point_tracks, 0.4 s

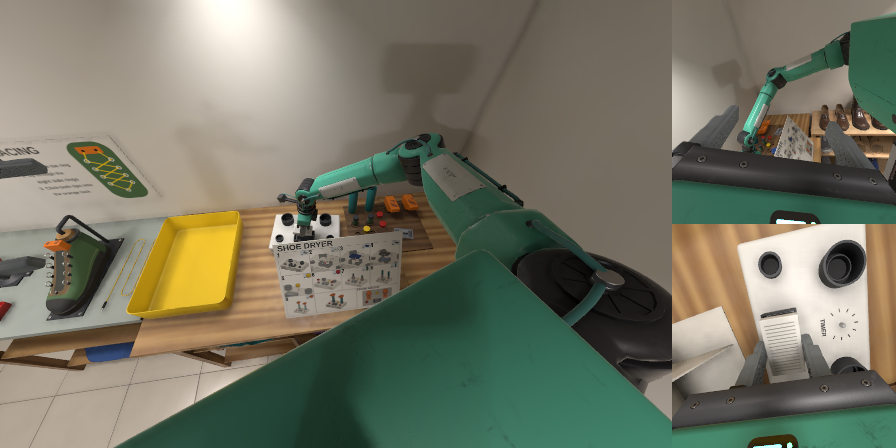R -133 18 905, -20 60 77, 2 -79 62, 43. L -352 -12 253, 93 -22 31, 30 92 -25, 110. Base. Head -27 52. Camera 856, 0 -61 -79
0: (304.8, 208.2, 0.812)
1: (301.1, 234.0, 0.885)
2: (302.8, 221.4, 0.924)
10: (-143.8, 237.6, 0.217)
11: (21.4, 267.9, 0.237)
12: (26.3, 163.0, 0.269)
base: (0.000, 0.000, 0.000)
head: (-0.473, 0.908)

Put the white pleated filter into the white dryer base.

0: (305.1, 209.2, 0.815)
1: (301.4, 234.5, 0.889)
2: (303.0, 222.5, 0.926)
10: (-144.1, 237.6, 0.216)
11: (21.3, 268.0, 0.237)
12: (26.2, 163.0, 0.269)
